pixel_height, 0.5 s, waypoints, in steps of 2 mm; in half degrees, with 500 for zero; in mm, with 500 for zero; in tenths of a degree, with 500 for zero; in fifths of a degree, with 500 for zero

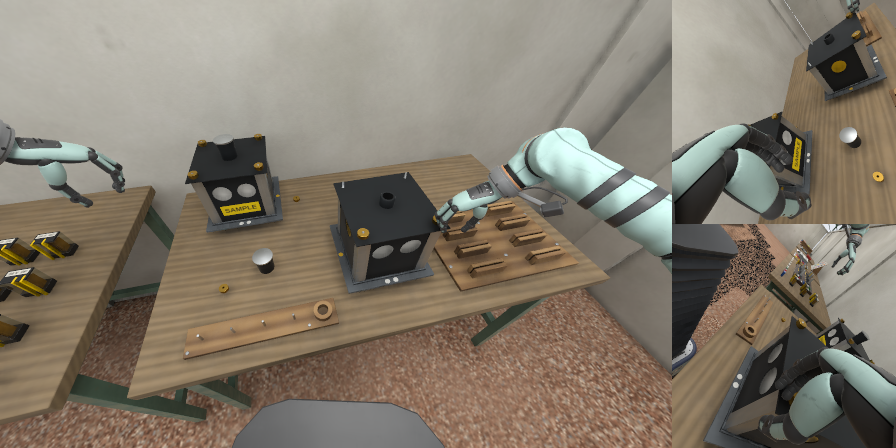R 259 397 353, -1 100 0, -100 -1 7, 30, tips 13 17 104, 18 61 105, 4 57 104. L -410 272 324, 0 100 0, -60 0 -80, 36, tips 13 -15 105, 18 -63 106, 3 -64 105. Base. Head 2 42. Camera 1396, 0 74 68, 100 0 0

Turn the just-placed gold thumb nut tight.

R439218498500477499505t500499500i500500500m500507502 L102192561500500500501t500500500i500500500m500500500 B500500500 E501500
